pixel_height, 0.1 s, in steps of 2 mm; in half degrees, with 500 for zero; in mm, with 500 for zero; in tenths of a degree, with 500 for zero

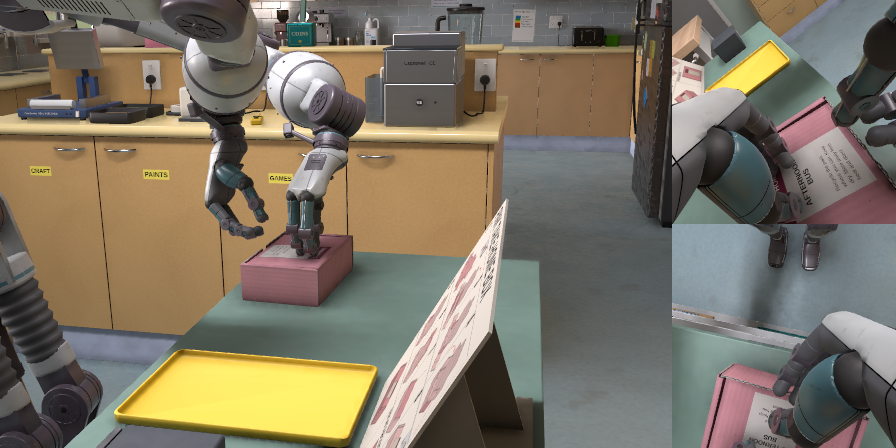R -157 372 1407, 63 55 -55, -53 82 22, 14, tips 21 41 153, 30 75 154, 6 75 154. L -55 403 1369, 1 100 1, 30 -1 95, 29, tips 22 -32 153, 30 -81 154, 6 -82 154. Base. Camera 1269, 0 26 97, 100 2 0

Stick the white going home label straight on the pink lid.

R251220449500500500501t500500500m500500500 L308245430499500501499t500499500i500498500m500499500 B500500500
